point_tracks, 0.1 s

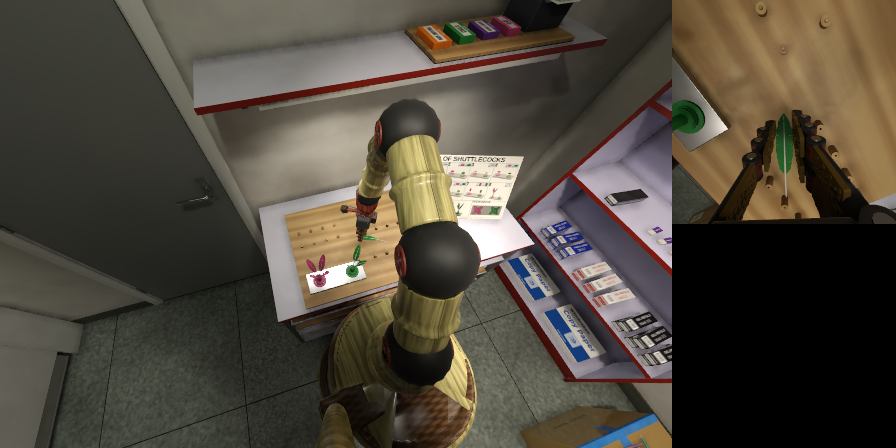R 108 48 1097, -1 54 84, 21 -83 53, 21. Camera 1036, 0 -52 -85
0: (362.7, 218.8, 0.996)
1: (359.2, 238.1, 1.086)
2: (360.7, 230.0, 1.108)

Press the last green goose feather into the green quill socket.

0: (364.2, 211.6, 0.956)
1: (359.0, 234.1, 1.039)
2: (360.2, 227.4, 1.061)
